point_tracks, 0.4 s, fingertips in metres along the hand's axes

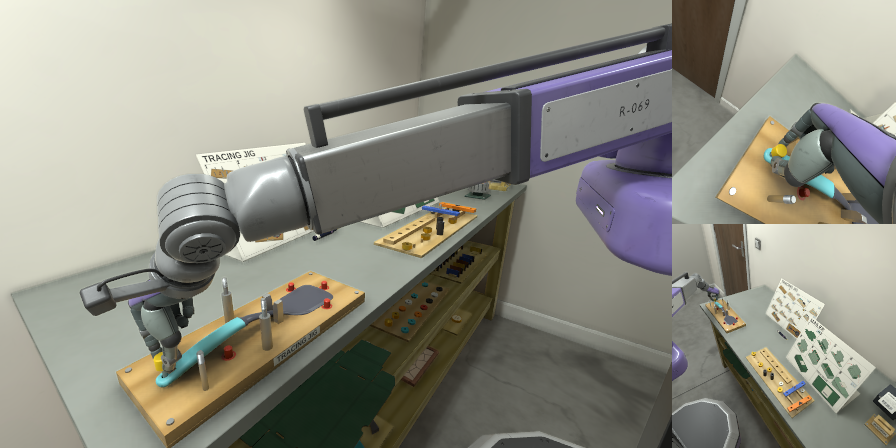R -223 172 417, 1 96 28, -77 -17 61, 0, tips 15 33 121, 16 63 122, 7 33 76, -8 29 69, -17 31 61. Base. Camera 358, -1 -95 -32
0: (146.6, 270.7, 0.384)
1: (165.9, 359.4, 0.411)
2: (159.0, 352.8, 0.423)
3 thumb: (0.015, 0.033, 0.121)
4 index: (0.016, 0.063, 0.122)
5 middle: (0.007, 0.033, 0.076)
6 ring: (-0.008, 0.029, 0.069)
7 little: (-0.017, 0.031, 0.061)
base: (0.000, 0.000, 0.000)

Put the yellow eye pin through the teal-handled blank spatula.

0: (146.9, 274.6, 0.385)
1: (166.0, 362.9, 0.412)
2: (159.2, 356.2, 0.424)
3 thumb: (0.015, 0.037, 0.120)
4 index: (0.016, 0.059, 0.121)
6 ring: (-0.008, 0.029, 0.067)
7 little: (-0.016, 0.031, 0.062)
